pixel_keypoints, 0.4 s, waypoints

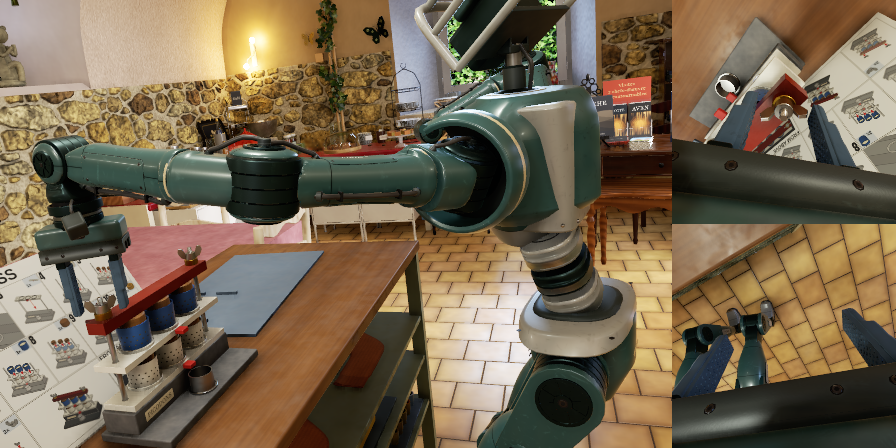R 264 -39 1466, 13 96 25, 54 -28 79, 110. L -340 114 796, 13 96 25, -98 16 -13, 52. Base. Camera 1341, -13 -96 -25

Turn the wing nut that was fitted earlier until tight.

R593410500 L245497500242632469287602530 B500500500
